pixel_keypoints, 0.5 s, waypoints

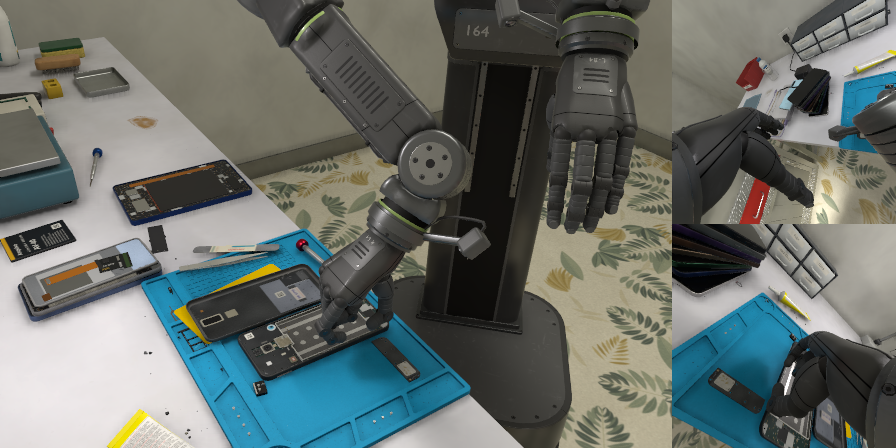R 21 120 679, -1 83 55, -87 27 -42, 15, tips 14 20 91, 15 59 92, 6 37 62, -8 34 54, -18 34 47. L 198 -31 561, 0 83 55, 23 -54 81, 81, tips 13 10 103, 18 -89 104, 3 -90 105, -11 -90 102, -24 -88 86. Camera 502, 0 -83 -55

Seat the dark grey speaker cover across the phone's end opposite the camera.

R561540498568665501539684497t500499500i500500500m500500500r500499502l500500502 L749251500716408500722491500
